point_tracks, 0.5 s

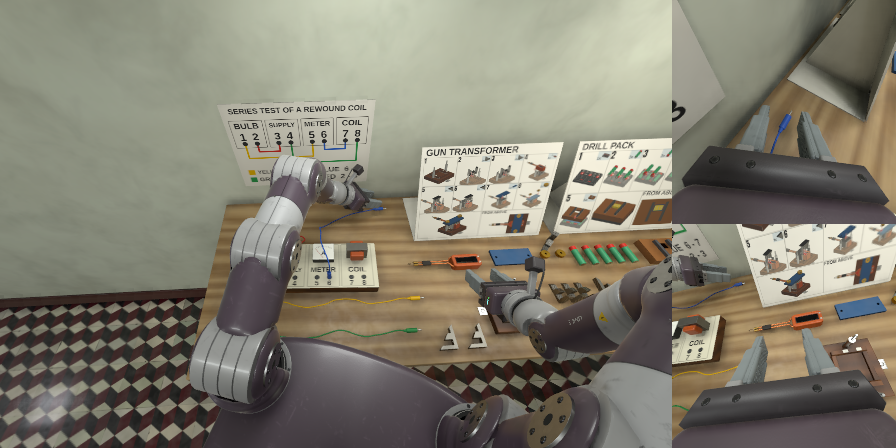R 346 124 668, -4 -26 96, 100 -3 4, 50. L 129 -85 969, 74 5 67, 45 70 -55, 41. Base. Camera 781, 0 -60 -80
0: (514.8, 302.3, 0.552)
1: (466.9, 275.9, 0.666)
2: (495.9, 274.8, 0.669)
10: (347.7, 194.1, 0.889)
11: (377.2, 204.1, 0.953)
12: (367.9, 192.5, 0.986)
base: (0.000, 0.000, 0.000)

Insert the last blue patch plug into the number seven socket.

0: (514.7, 302.3, 0.552)
1: (466.8, 275.9, 0.666)
2: (495.7, 274.7, 0.669)
10: (349.1, 196.0, 0.917)
11: (378.6, 208.0, 0.973)
12: (371.2, 195.9, 1.008)
